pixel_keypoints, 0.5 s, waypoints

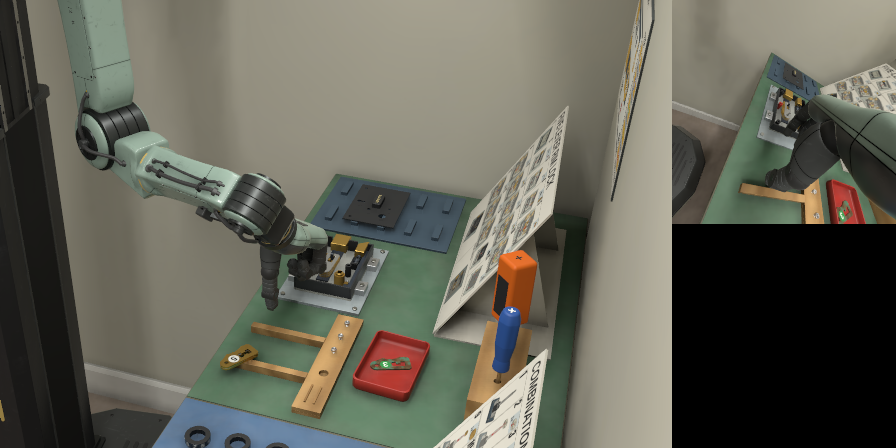R -79 101 1442, -6 83 56, 52 -45 73, 46, tips 19 11 149, 20 100 150, 8 52 90, -13 49 79. Base. Camera 899, 4 -86 -52

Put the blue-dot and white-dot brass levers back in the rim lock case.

R408567424389674429425644428t501500500i500500500m500500500r500500500 B500500500
